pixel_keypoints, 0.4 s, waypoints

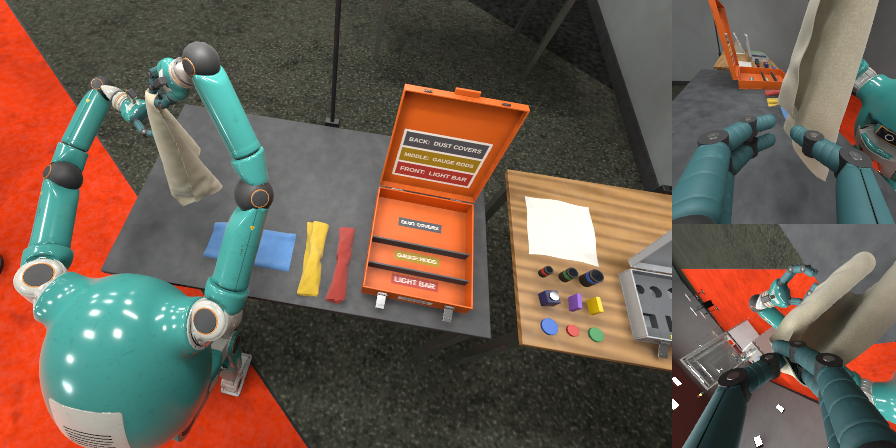R -446 -322 848, -75 2 66, 32 88 34, 0, tips 0 -1 144, 12 -4 144, -12 5 147. L -533 -291 1088, 83 56 4, -46 73 -51, 15, tips 0 15 142, 12 -17 145, -12 -17 145. Base. Camera 1124, 5 -46 -89

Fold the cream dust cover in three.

R341282500317298500321310500t500526482i500485490m500475486 L301335493328374492339360498t500507503i500495502m500495502 B500500500
